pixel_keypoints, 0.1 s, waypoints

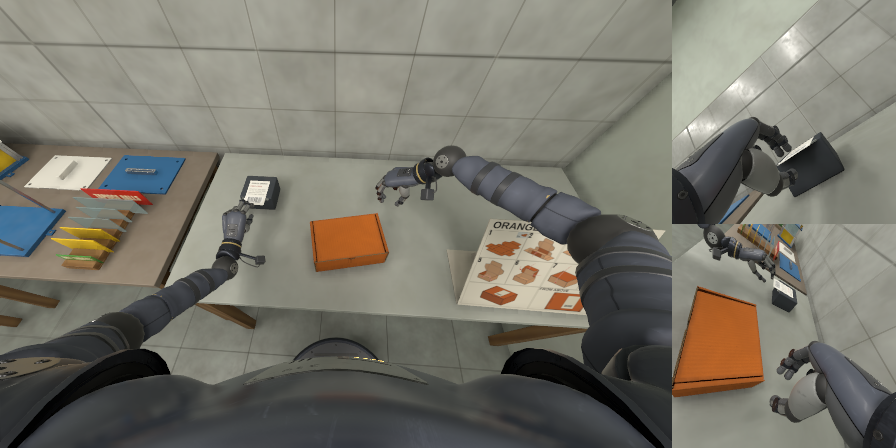R 172 -76 752, 0 53 85, -90 -38 23, 32, tips 15 23 124, 24 71 126, 6 70 126, -10 40 66, -21 39 59. L -305 -44 840, 5 -44 90, -3 90 44, 26, tips 15 -27 124, 23 -68 125, 6 -67 125, -10 -40 66, -21 -39 60. Base. Head 0 58. Camera 767, 0 -53 -85

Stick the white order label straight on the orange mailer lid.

R561423500560466502546460499t500500500i500500500m500500500r500500499l500500500 L401497511416482507415468512t500497500i500501500m500502500r500500500l501500500 B500500501 E499500
